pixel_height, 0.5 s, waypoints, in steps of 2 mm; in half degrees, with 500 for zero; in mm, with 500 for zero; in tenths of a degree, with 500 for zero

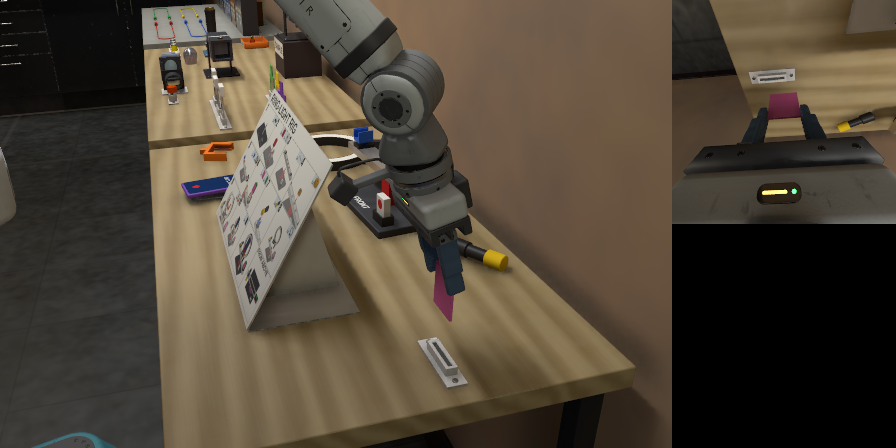R 117 388 658, 24 97 7, -27 0 96, 46. Base. Camera 1220, -1 44 90, 100 2 0

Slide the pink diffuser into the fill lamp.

R432186446500502499495 B500500500
